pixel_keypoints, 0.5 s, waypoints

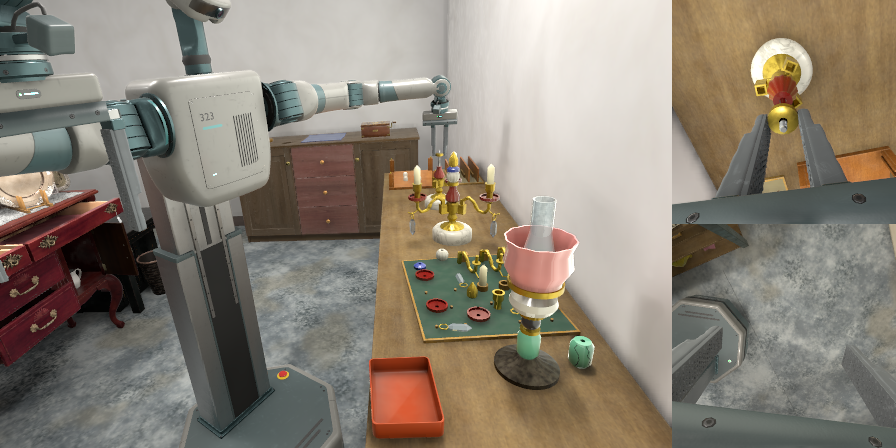R -283 19 430, 8 92 37, -61 34 -72, 128. L 418 -290 1615, 12 87 48, -97 0 23, 30. Base. Camera 594, -9 -92 -37

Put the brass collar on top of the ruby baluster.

L602365511599408508604408512 B500500500
